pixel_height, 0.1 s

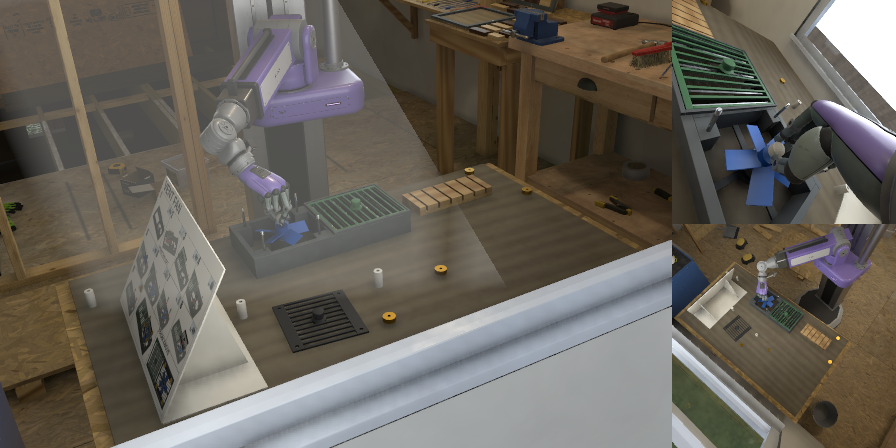R -184 770 1468, 11 99 -8, 86 -14 -49, 14, tips 15 30 122, 23 61 123, 6 57 123, -8 29 64, -17 31 56. Base. Camera 870, -3 48 88, 100 7 0

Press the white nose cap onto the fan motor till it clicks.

R280216098500500500486t501513496i499494499m500493497r499500498l501500501
